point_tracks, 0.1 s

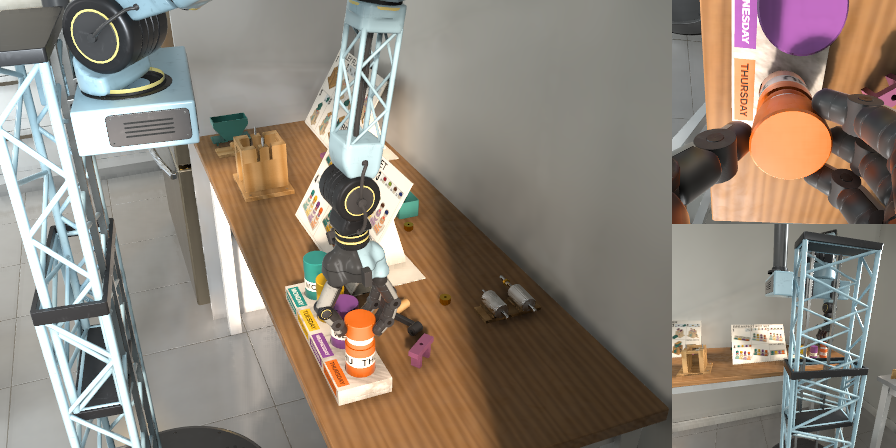R 41 181 1325, 7 86 51, 92 -25 29, 53, tips 0 -34 175, 30 28 177, 0 42 178, -30 27 176. Base. Camera 969, -3 -87 -50
0: (353.3, 267.0, 1.264)
1: (338.8, 325.3, 1.314)
2: (374.3, 314.3, 1.336)
3: (0.000, -0.034, 0.175)
4: (0.030, 0.028, 0.177)
5: (0.000, 0.042, 0.178)
6: (-0.030, 0.027, 0.176)
base: (0.000, 0.000, 0.000)

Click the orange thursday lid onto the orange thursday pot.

0: (353.1, 268.3, 1.266)
1: (342.4, 325.4, 1.318)
2: (370.7, 316.6, 1.335)
3: (0.000, -0.011, 0.168)
4: (0.030, 0.019, 0.175)
5: (0.000, 0.016, 0.172)
6: (-0.030, 0.021, 0.174)
